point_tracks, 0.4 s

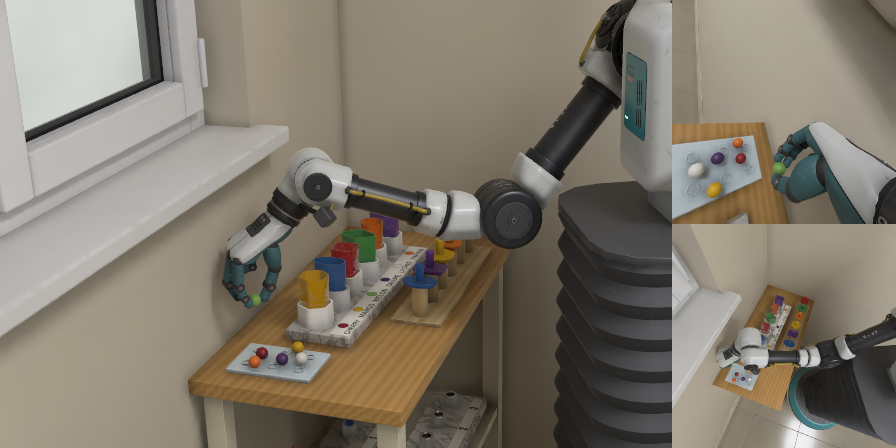R -132 116 1768, -2 89 46, -92 17 -36, 14, tips 15 31 124, 24 60 125, 7 60 125, -10 41 60, -21 40 54. Base. Camera 809, -5 -94 -34
0: (252.0, 229.3, 1.712)
1: (263.2, 293.0, 1.774)
2: (243.3, 297.0, 1.762)
3: (0.015, 0.031, 0.124)
4: (0.024, 0.060, 0.125)
5: (0.007, 0.060, 0.125)
6: (-0.010, 0.041, 0.060)
7: (-0.021, 0.040, 0.054)
base: (0.000, 0.000, 0.000)

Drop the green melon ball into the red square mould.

0: (299.9, 194.3, 1.748)
1: (304.6, 258.8, 1.807)
2: (293.7, 261.4, 1.798)
3: (0.015, 0.036, 0.123)
4: (0.023, 0.057, 0.125)
5: (0.007, 0.057, 0.124)
6: (-0.010, 0.041, 0.059)
